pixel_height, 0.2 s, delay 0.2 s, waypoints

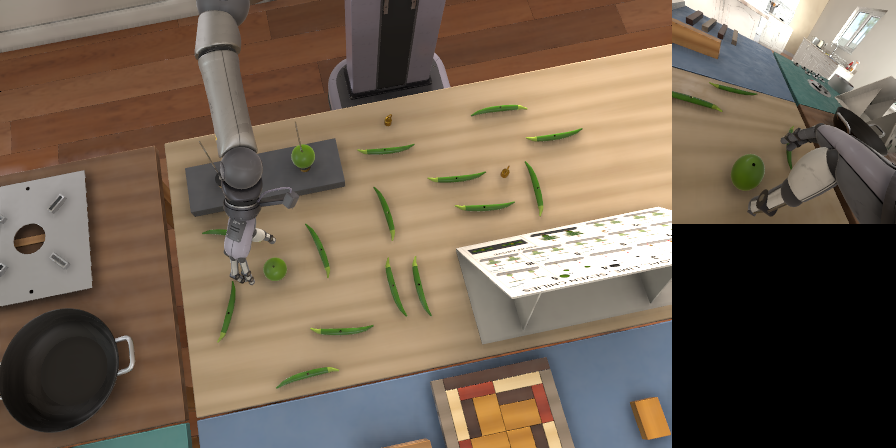R -180 1037 266, 25 96 -14, -48 -1 -88, 74, tips 12 -4 105, 20 83 106, 5 83 106, -8 34 55. Base. Camera 1109, -3 95 31, 100 3 0

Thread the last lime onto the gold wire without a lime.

R270267045500500500486t500507500i500495500m500492500r500500499 B501501500
